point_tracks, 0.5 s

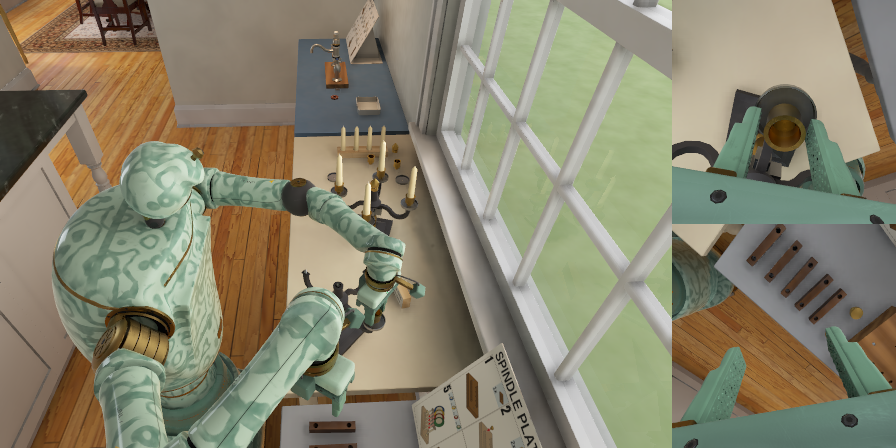R -32 282 706, -1 74 68, 86 35 -37, 69. L 93 212 1021, -3 73 69, -60 54 -59, 39. Base. Camera 1023, 0 -74 -68
0: (313.8, 356.0, 0.625)
1: (293.4, 381.5, 0.722)
2: (339.0, 408.4, 0.690)
10: (379.1, 280.2, 0.939)
11: (367.3, 320.6, 1.004)
12: (380.8, 304.2, 1.039)
base: (0.000, 0.000, 0.000)

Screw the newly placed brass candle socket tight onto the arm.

0: (313.7, 355.9, 0.625)
1: (293.4, 381.5, 0.722)
2: (338.9, 408.3, 0.690)
10: (378.9, 280.3, 0.939)
11: (371.8, 315.1, 1.015)
12: (376.3, 309.6, 1.027)
